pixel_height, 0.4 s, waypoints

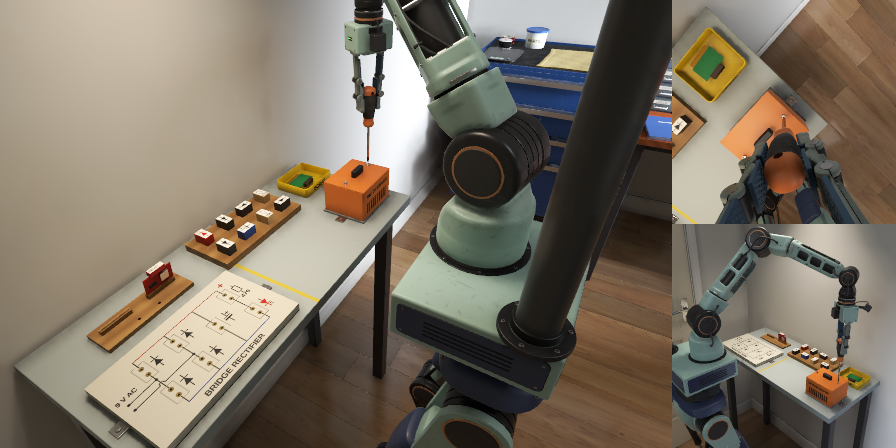R 65 384 1041, 0 100 1, 89 0 45, 32. Base. Camera 655, -2 59 81, 100 4 0

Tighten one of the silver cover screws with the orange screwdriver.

R367100271500397499491 B500500500
